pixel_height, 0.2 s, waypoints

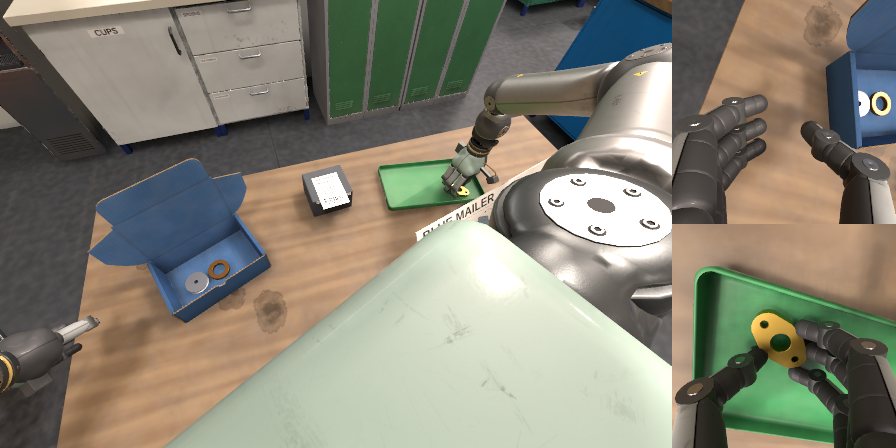R 373 699 583, -2 100 -1, -88 -2 -48, 33, tips 0 -24 143, 23 19 146, 0 27 146, -23 10 144. L -486 577 125, -11 84 53, 84 -21 51, 31, tips 0 25 145, 23 -23 147, 0 -24 147, -23 -24 146. Base. Head -39 57. Camera 720, 0 84 54, 100 0 0

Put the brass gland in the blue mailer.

R457182033500500501485t500515495i500488497m500491498r500499500 L077331143499500501499t500500499i500500500m500500500r500499500 B500499500 E501500
